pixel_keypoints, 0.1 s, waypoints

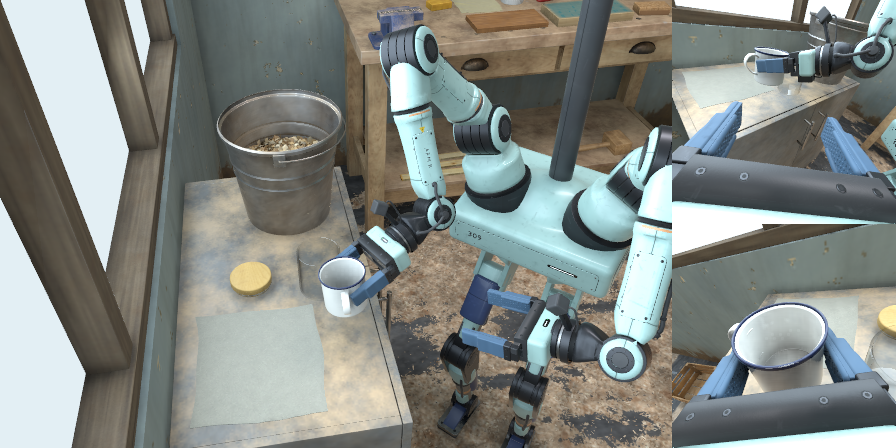R 16 111 1132, -78 60 -17, -52 -47 71, 81. L 248 157 1026, -80 -18 57, 56 -54 63, 94. Camera 1748, -3 -76 -64

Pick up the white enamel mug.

R552486467511564479493532485 L716665500658606500631669500
